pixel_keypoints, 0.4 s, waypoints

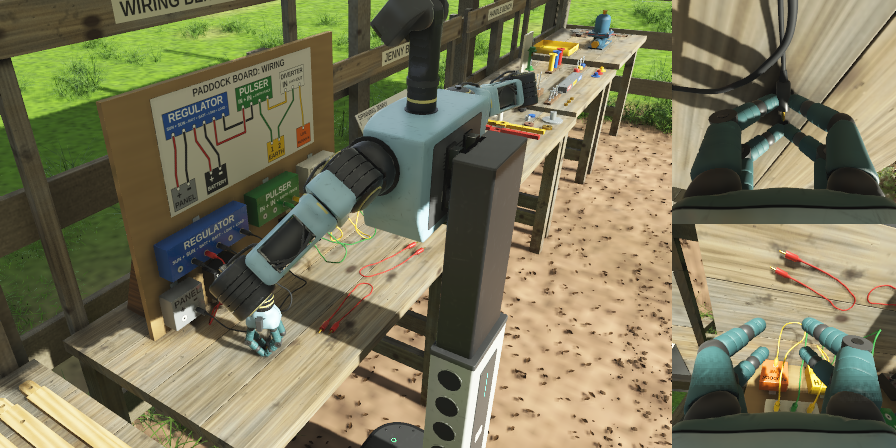R 202 -137 1765, -5 86 51, -41 45 -79, 36, tips 19 -26 131, 19 26 131, -19 26 131, -19 -26 131. L -176 312 1441, 1 87 49, 99 4 -9, 7, tips 19 11 130, 19 -13 130, -19 -5 128, -19 5 128. Base. Camera 992, -2 -87 -49

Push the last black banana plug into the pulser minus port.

R567379500565429498561437502t500500500i500500500m500500500r500500500 L429626498437684497429683496t500483492i500526486m500520488r500480488 B500500500
